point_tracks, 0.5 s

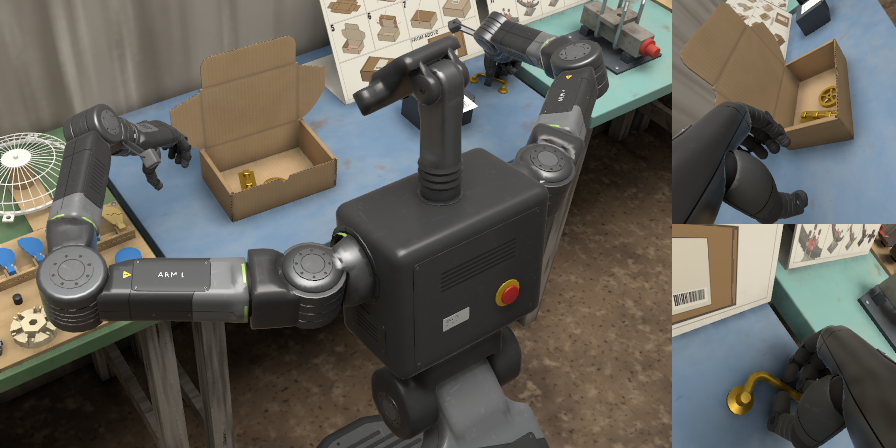R 378 -344 2123, -3 72 70, 51 -59 63, 3, tips 17 34 106, 18 60 107, 6 43 74, -10 40 66, -21 39 60. L -302 -95 1605, 7 61 79, -58 67 -46, 50, tips 15 -14 124, 21 -79 125, 4 -80 126, -12 -79 122, -27 -82 109. Base. Camera 1211, 3 -72 -69
0: (500.1, 37.5, 2.040)
1: (490.0, 82.8, 2.116)
2: (493.8, 78.1, 2.131)
3: (0.017, 0.034, 0.106)
4: (0.018, 0.060, 0.107)
5: (0.006, 0.043, 0.074)
6: (-0.010, 0.040, 0.066)
7: (-0.021, 0.039, 0.060)
10: (154.0, 125.1, 1.510)
11: (156.3, 183.3, 1.589)
12: (182.0, 158.7, 1.621)
13: (0.015, -0.014, 0.124)
14: (0.021, -0.079, 0.125)
15: (0.004, -0.080, 0.126)
16: (-0.012, -0.079, 0.122)
17: (-0.027, -0.082, 0.109)
base: (0.000, 0.000, 0.000)

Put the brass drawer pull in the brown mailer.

0: (499.9, 38.9, 2.041)
1: (490.2, 83.9, 2.118)
2: (493.5, 79.9, 2.131)
3: (0.018, 0.035, 0.106)
4: (0.018, 0.054, 0.108)
6: (-0.010, 0.040, 0.065)
10: (154.0, 125.0, 1.510)
11: (156.2, 183.2, 1.589)
12: (182.0, 158.5, 1.621)
14: (0.021, -0.079, 0.126)
16: (-0.012, -0.080, 0.122)
